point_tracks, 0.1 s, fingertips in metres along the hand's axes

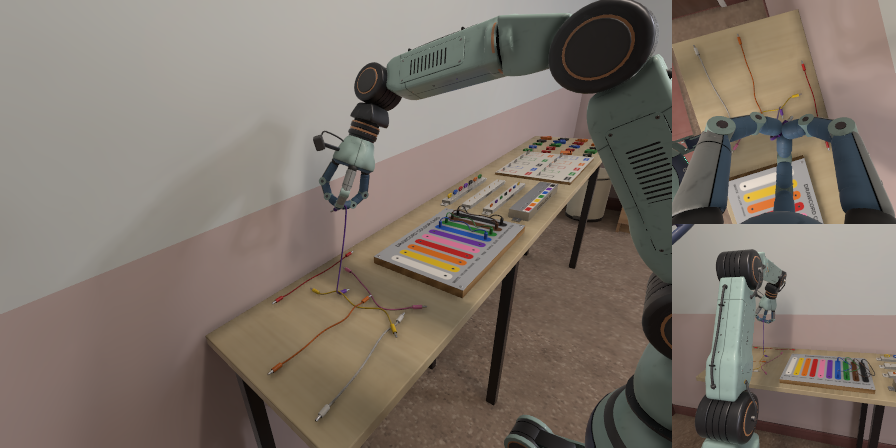R 3 -35 720, -32 92 22, -2 -24 97, 4, tips 0 -11 133, 5 3 131, -10 6 133. Base. Camera 495, -9 -90 -42
0: (355.5, 151.6, 0.693)
1: (336.4, 207.5, 0.708)
2: (336.2, 205.4, 0.731)
3 thumb: (0.000, -0.011, 0.133)
4 index: (0.005, 0.003, 0.131)
5 middle: (-0.010, 0.006, 0.133)
base: (0.000, 0.000, 0.000)

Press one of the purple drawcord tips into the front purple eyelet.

0: (357.3, 135.5, 0.681)
1: (336.6, 192.0, 0.701)
2: (338.9, 191.2, 0.721)
3 thumb: (0.000, -0.002, 0.127)
4 index: (0.004, 0.002, 0.131)
5 middle: (-0.001, -0.003, 0.124)
